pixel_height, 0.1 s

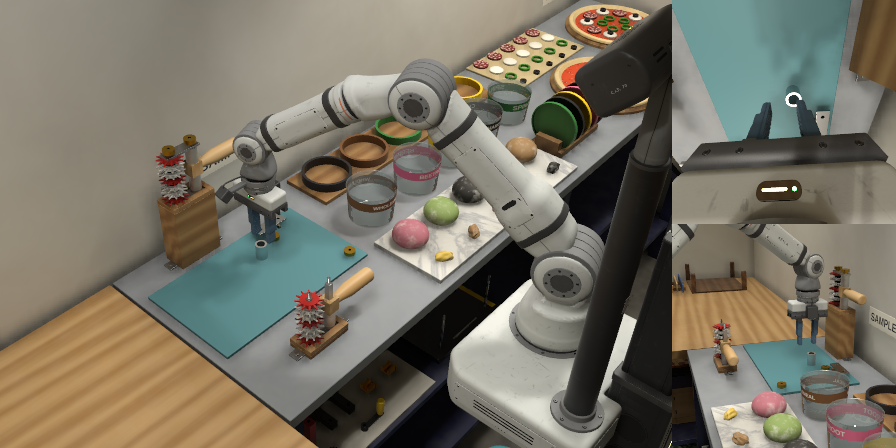R -149 1103 1342, 2 100 0, -75 2 66, 34. Base. Camera 1190, 0 63 78, 100 0 0

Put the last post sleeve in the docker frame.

R259230079500500502500 B500500500
